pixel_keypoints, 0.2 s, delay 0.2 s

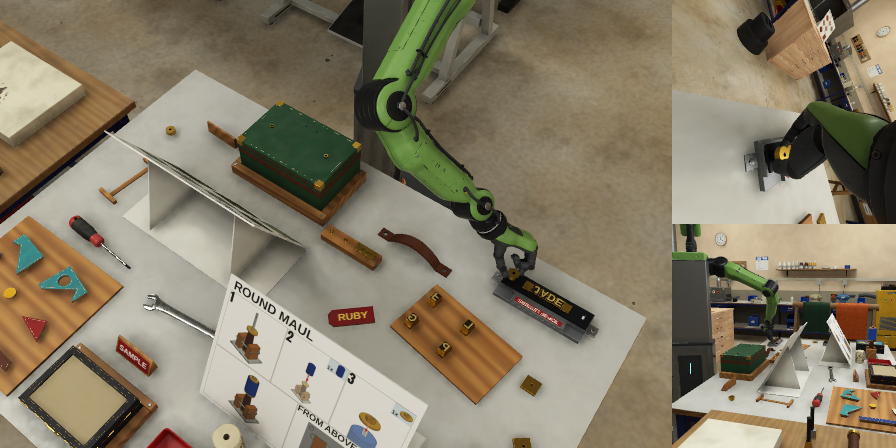R 388 103 1500, 7 85 53, 99 -12 7, 10, tips 15 29 124, 15 64 125, 6 44 74, -10 41 65. Base. Camera 2150, -1 -58 -81

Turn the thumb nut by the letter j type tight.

R689513485672567502680572497t504537484i506467485m500500495r500500495 B500500500
